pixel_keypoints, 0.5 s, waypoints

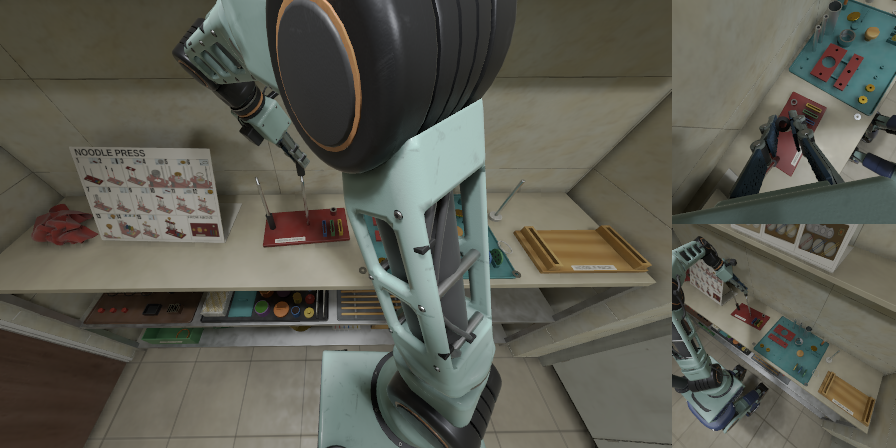R -98 -173 588, 34 28 90, 75 49 -44, 20. Base. Camera 616, 0 -65 -76

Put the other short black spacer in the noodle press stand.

R436363518459403512466410518 B500500500
